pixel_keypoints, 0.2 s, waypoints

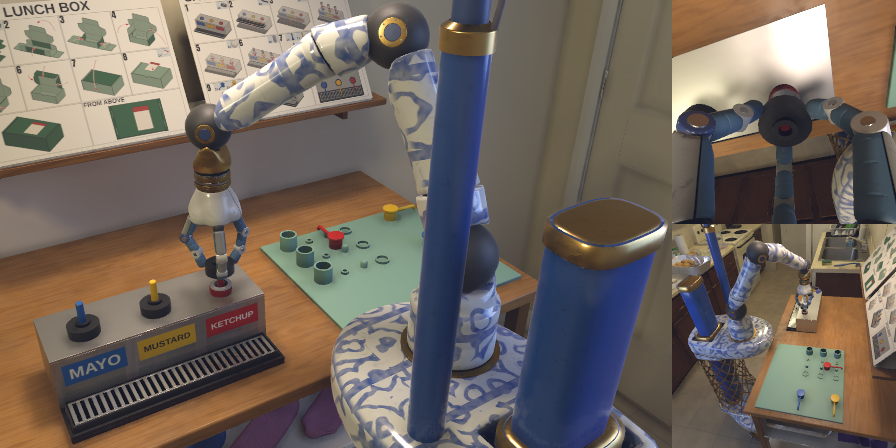R -207 68 1170, -2 89 46, 97 13 -20, 47, tips 0 -30 146, 28 16 146, -28 16 146. Base. Camera 790, 2 -88 -47

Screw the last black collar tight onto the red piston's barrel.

R378469502369556501396562503t500508497i490495497m511495497 B500500500
